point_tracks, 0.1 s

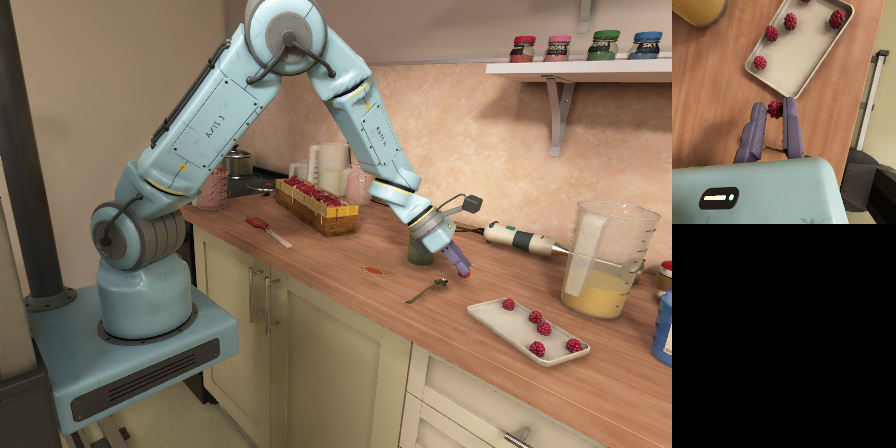R 230 78 686, 64 77 -5, -39 26 -88, 20. Base. Camera 1269, 5 -95 -31
0: (419.1, 215.1, 0.692)
1: (462.8, 262.0, 0.703)
2: (460.8, 269.9, 0.668)
base: (0.000, 0.000, 0.000)

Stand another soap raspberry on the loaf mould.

0: (401.2, 204.5, 0.725)
1: (442.6, 248.3, 0.742)
2: (441.8, 254.6, 0.710)
